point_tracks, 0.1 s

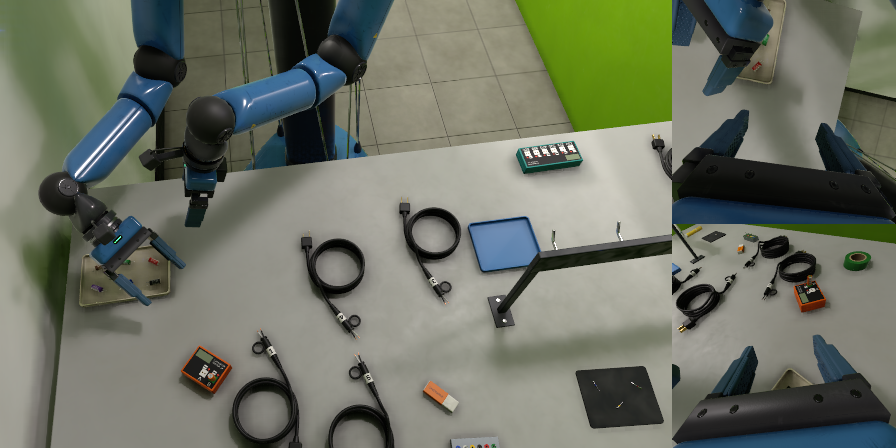R -318 104 994, 65 70 29, -58 71 -40, 78. L -273 -49 1034, -34 51 79, -18 -86 48, 94. Base. Camera 991, 1 -49 -87
0: (109.4, 234.6, 0.960)
1: (179.1, 260.3, 1.014)
2: (141.0, 300.7, 0.975)
10: (200.2, 158.9, 0.940)
11: (189.4, 172.9, 1.062)
12: (192.4, 223.1, 1.007)
base: (0.000, 0.000, 0.000)

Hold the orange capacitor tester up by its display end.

0: (109.5, 234.5, 0.960)
1: (179.1, 260.2, 1.014)
2: (141.1, 300.6, 0.975)
10: (200.4, 158.7, 0.940)
11: (189.5, 172.7, 1.062)
12: (192.6, 223.0, 1.007)
base: (0.030, -0.004, 0.025)
